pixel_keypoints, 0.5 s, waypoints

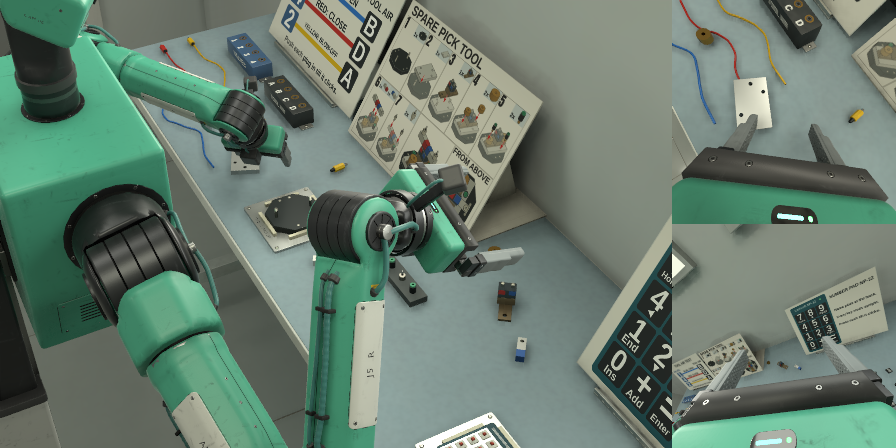R 168 -10 1205, 73 -6 68, 47 78 -43, 110. L -136 -130 2040, 15 29 94, 97 14 -20, 76. Base. Camera 2125, -2 -77 -64

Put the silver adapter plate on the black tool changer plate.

R574495500 L413350499449392500402384498
